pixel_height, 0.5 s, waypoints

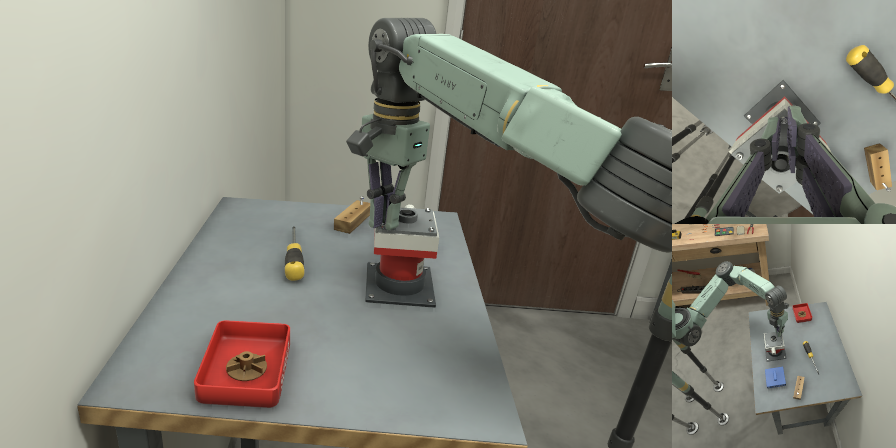R 90 335 740, 0 100 0, -69 0 72, 8. Base. Camera 473, 2 43 90, 100 -4 0

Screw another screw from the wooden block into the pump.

R387217138500638500498 B500500500
